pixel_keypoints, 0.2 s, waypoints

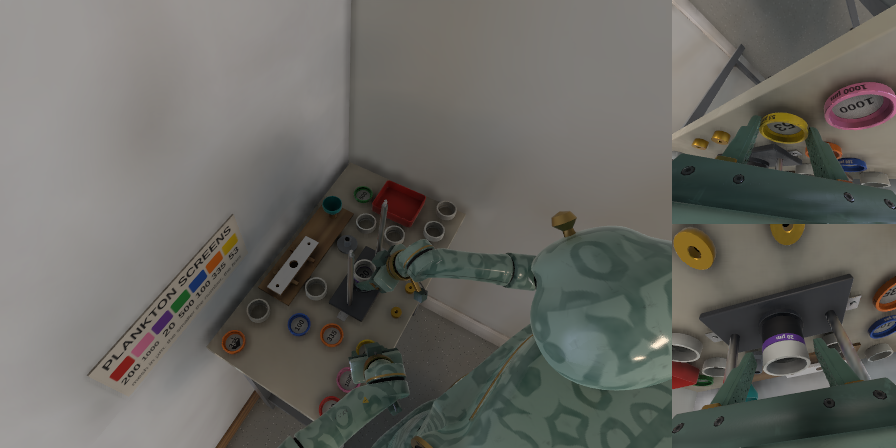R 88 126 1085, -44 23 87, -54 70 -46, 72. L 78 311 1026, -9 3 100, -98 16 -9, 57. Base. Camera 1051, -1 -55 -83

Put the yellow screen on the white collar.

R575573490558561492538600495 L543706482518690483546680484 B500500500
